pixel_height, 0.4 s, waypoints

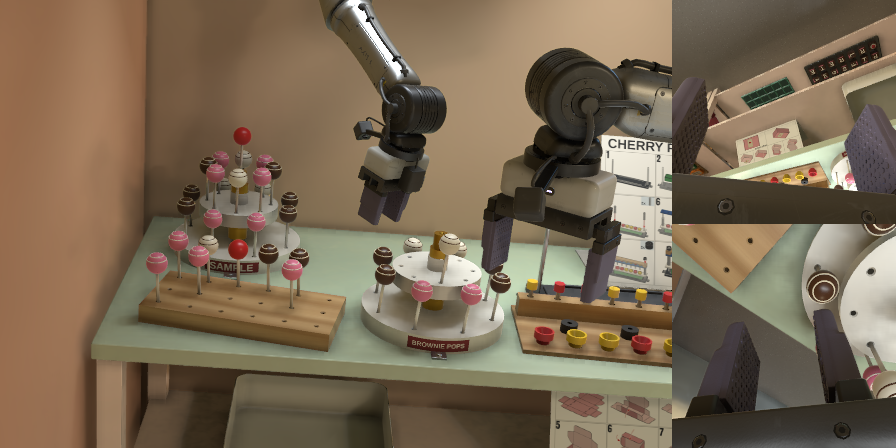R 111 515 1484, -19 98 7, 71 9 70, 39. L 230 358 899, 0 100 0, -80 0 60, 94. Base. Camera 724, 3 34 94, 100 -8 0

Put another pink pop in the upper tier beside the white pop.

R273220179495502504500 L543268366
